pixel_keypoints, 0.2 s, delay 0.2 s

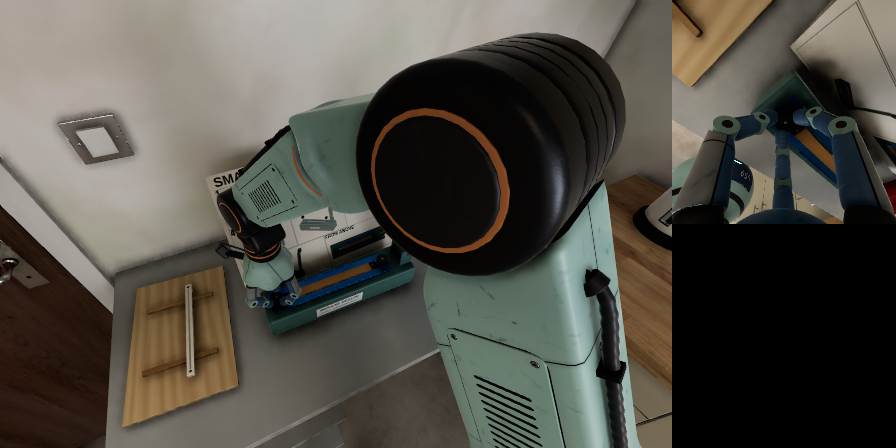R -122 149 626, 0 70 71, 73 -49 48, 19, tips 0 -17 146, 16 11 146, -14 6 146. Base. Camera 635, 0 -71 -71

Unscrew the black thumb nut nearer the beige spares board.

R429551498427610506450602491t500496500i503501500m497501500 B500500500
